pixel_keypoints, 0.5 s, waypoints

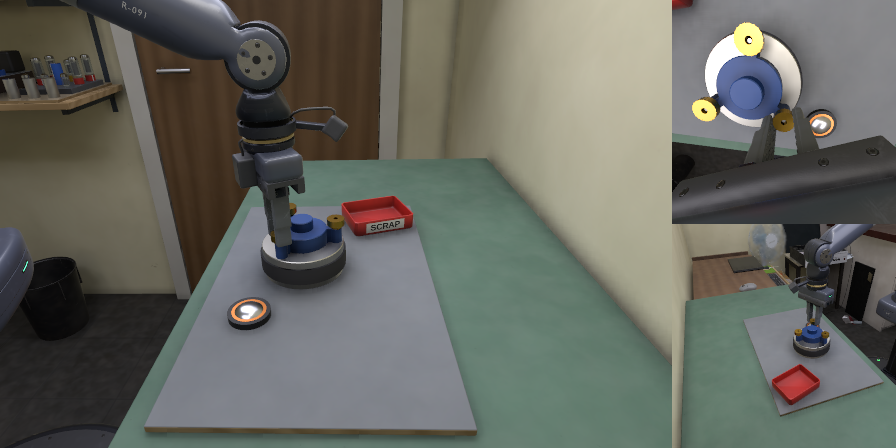R -77 10 573, 4 89 46, 42 41 -81, 23. Camera 365, -3 -89 -46

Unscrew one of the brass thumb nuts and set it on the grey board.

R433382500432509474454511527
